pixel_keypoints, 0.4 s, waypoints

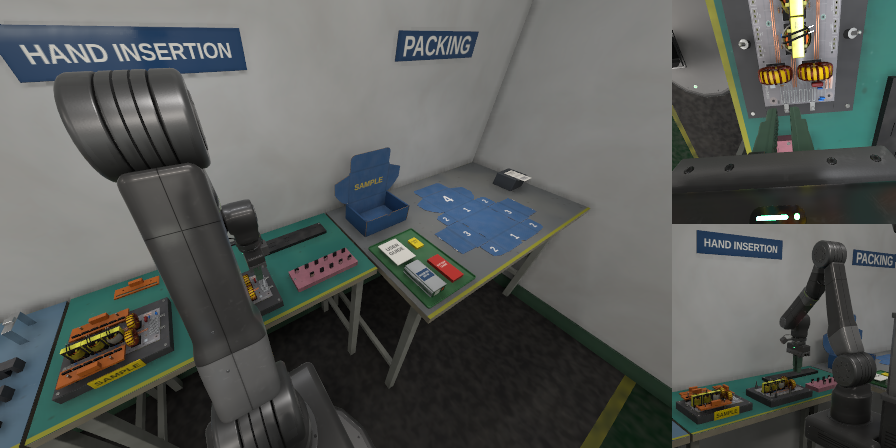R -243 156 743, 0 79 62, -51 -53 67, 13. Base. Camera 701, 0 -78 -62

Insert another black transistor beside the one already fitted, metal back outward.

R453517620459560611456551608 B500500500
